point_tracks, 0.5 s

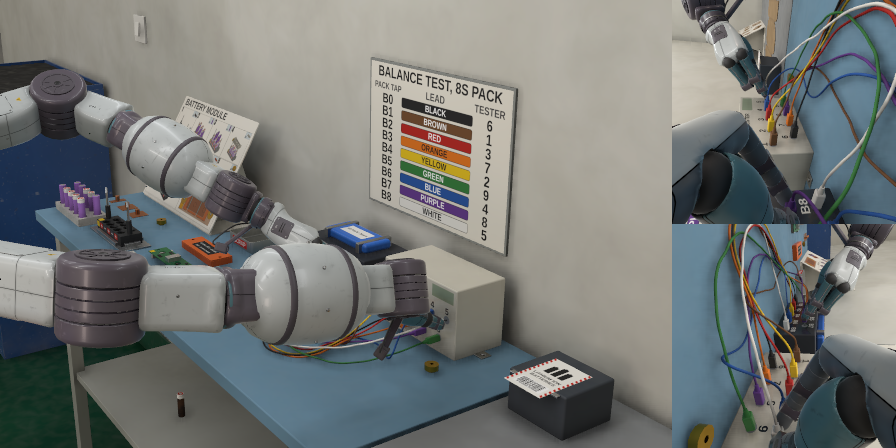R 165 166 1607, 64 41 65, -55 -34 76, 0, tips 21 45 154, 25 71 156, 8 56 78. L -2 85 1844, 69 45 56, -55 -18 82, 0, tips 21 -45 153, 25 -71 156, 9 -56 78. Base. Camera 763, 0 -95 -32
0: (387.6, 293.6, 1.529)
1: (432.8, 320.4, 1.599)
2: (425.6, 315.6, 1.615)
3: (0.021, 0.045, 0.154)
4: (0.025, 0.071, 0.156)
5: (0.008, 0.056, 0.078)
10: (291.2, 239.0, 1.776)
11: (331.3, 264.4, 1.852)
12: (336.8, 266.6, 1.836)
13: (0.021, -0.045, 0.153)
14: (0.025, -0.071, 0.156)
15: (0.009, -0.056, 0.078)
base: (0.000, 0.000, 0.000)

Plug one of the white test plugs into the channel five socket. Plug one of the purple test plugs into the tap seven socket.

0: (388.9, 293.8, 1.531)
1: (434.2, 320.5, 1.601)
2: (426.9, 315.8, 1.616)
3: (0.023, 0.063, 0.147)
4: (0.028, 0.053, 0.148)
5: (0.008, 0.055, 0.079)
10: (292.8, 239.2, 1.778)
11: (332.9, 264.6, 1.854)
12: (338.3, 266.7, 1.837)
13: (0.024, -0.063, 0.147)
14: (0.027, -0.053, 0.149)
